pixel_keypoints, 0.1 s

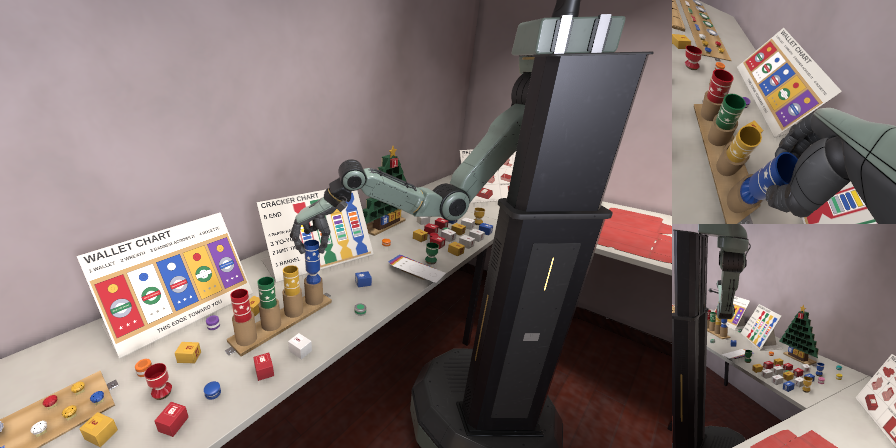R -75 72 1083, 2 91 41, -98 -6 19, 39, tips 20 26 149, 31 83 150, 8 86 150, -14 51 67. Base. Camera 727, -2 -91 -42

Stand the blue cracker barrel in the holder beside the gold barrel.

R473493508482545511469543508t502511498i499494499m500497500r500499501 B500500500
